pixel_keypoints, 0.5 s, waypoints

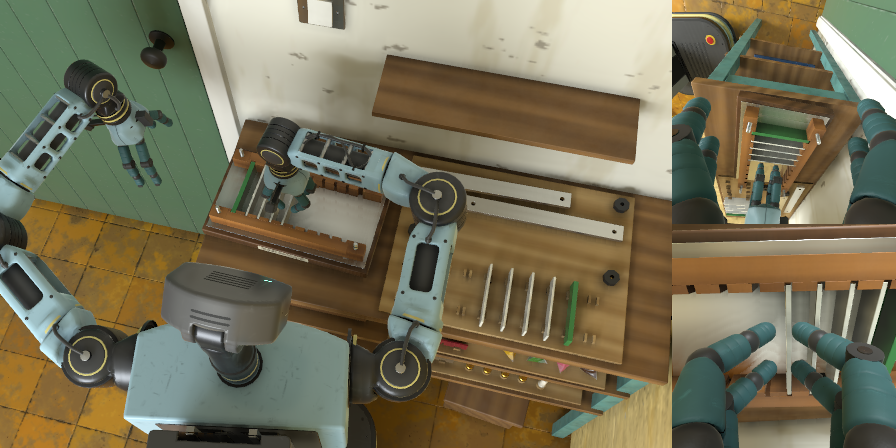R -92 -52 1492, 3 42 91, -95 -27 15, 12, tips 19 -14 131, 19 14 131, -19 14 131, -19 -14 131. L -358 -144 1434, 27 43 86, 7 -90 43, 112, tips 19 66 131, 19 -66 131, -19 -66 131, -19 66 131. Base. Camera 1409, -3 -43 -90

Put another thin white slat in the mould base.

R541467451548512454530505455t500500500i500501500m500501500r500499500 L287339500324347500312433500
